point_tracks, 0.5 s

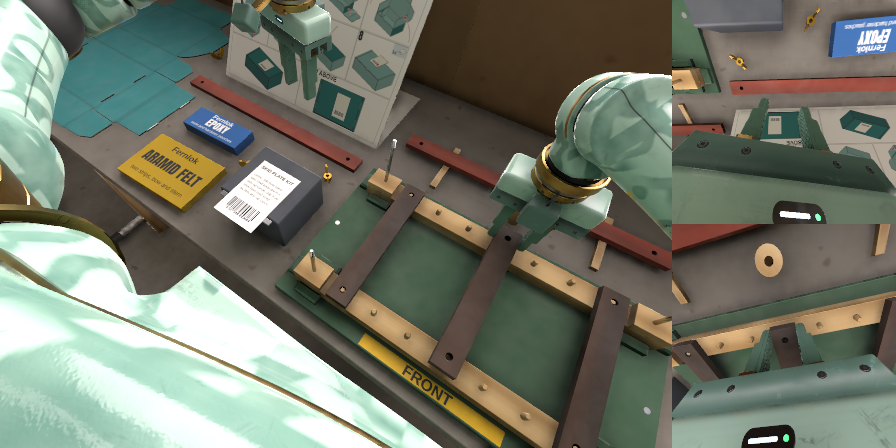R 257 16 463, 0 53 85, 82 49 -31, 33. L -60 -235 524, -1 52 86, -64 -66 39, 42. Base. Head 35 59. Camera 1286, 0 -52 -86
0: (557.9, 181.3, 0.361)
1: (491.6, 224.8, 0.471)
2: (527.2, 242.7, 0.455)
10: (291.4, 1.7, 0.422)
11: (288.4, 73.5, 0.537)
12: (310.6, 91.5, 0.512)
base: (0.000, 0.000, 0.000)
head: (0.612, 1.028)

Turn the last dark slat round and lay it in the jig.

0: (551.4, 188.7, 0.373)
1: (490.9, 231.1, 0.481)
2: (519.5, 245.7, 0.468)
head: (0.610, 1.029)
